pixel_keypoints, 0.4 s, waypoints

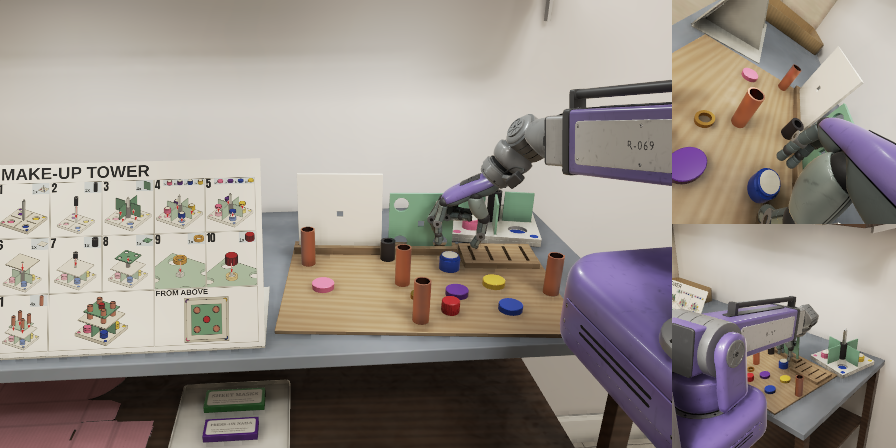R 231 29 1108, 0 93 36, -94 -12 32, 52, tips 15 14 122, 24 81 123, 7 81 123, -8 32 79, -18 32 70. Base. Camera 538, -1 -92 -39

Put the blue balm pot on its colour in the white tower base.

R618438506634532505593523506t500500500i500500500m500500500r500500500l500500500 B500500500
